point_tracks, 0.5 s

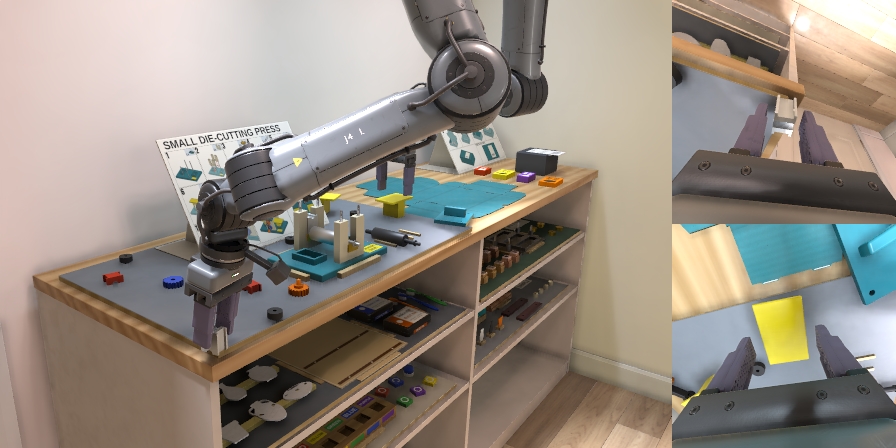R 153 -94 1595, 0 96 29, 74 20 -65, 74. L -183 160 913, -18 90 39, -48 26 -84, 40. Base. Camera 1307, 0 -96 -30
0: (395.2, 141.2, 1.560)
1: (379.5, 184.1, 1.625)
2: (408.3, 189.9, 1.564)
10: (221.5, 259.4, 0.867)
11: (199.3, 338.4, 0.888)
12: (225.5, 321.9, 0.939)
base: (0.000, 0.000, 0.000)

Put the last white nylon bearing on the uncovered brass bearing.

0: (395.2, 141.2, 1.560)
1: (379.6, 184.1, 1.625)
2: (408.3, 189.9, 1.564)
10: (222.3, 258.3, 0.867)
11: (209.0, 331.7, 0.905)
12: (217.9, 326.2, 0.922)
